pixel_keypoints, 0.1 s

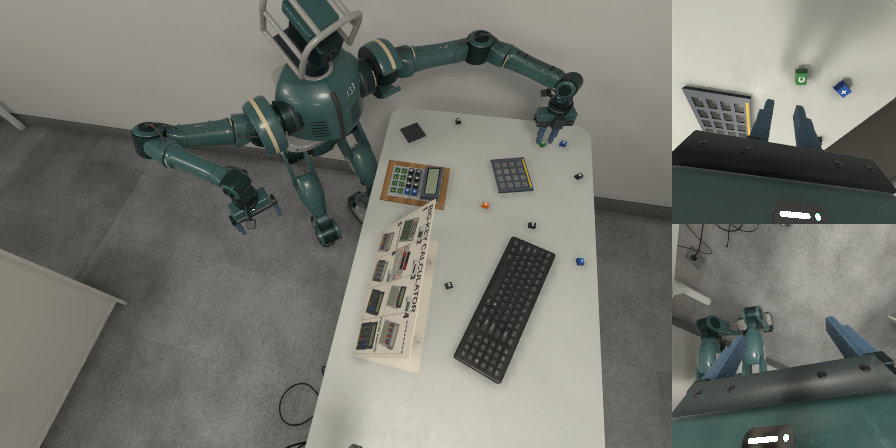R -230 -8 1109, 12 46 88, -87 48 -13, 110. L 728 -294 1265, 10 60 79, 99 -1 -12, 28. Base. Camera 1134, -12 -45 -88

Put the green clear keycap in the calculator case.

R411465500 L719323517715366516702369512 B500500500
